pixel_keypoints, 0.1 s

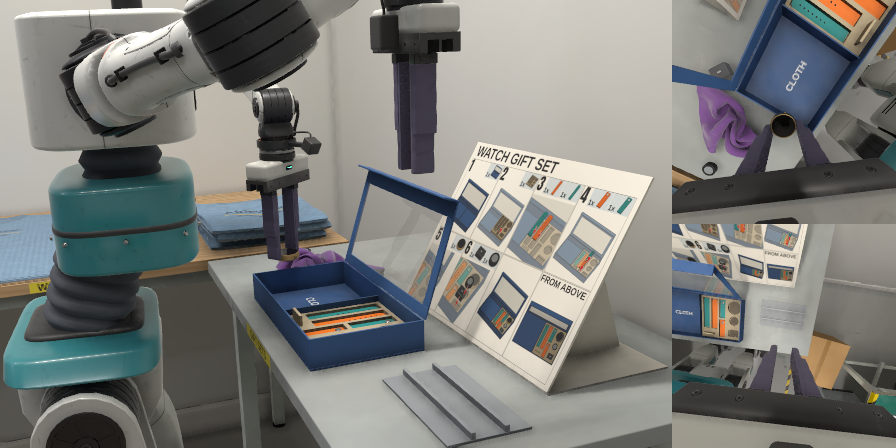R 89 -71 850, 4 97 23, 32 21 -92, 26. L -96 45 1384, 4 97 24, -53 23 -82, 44. Base. Camera 447, -4 -97 -23

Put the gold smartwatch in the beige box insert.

R576241500570400500587408500 L458442462452549464470537460 B500500500
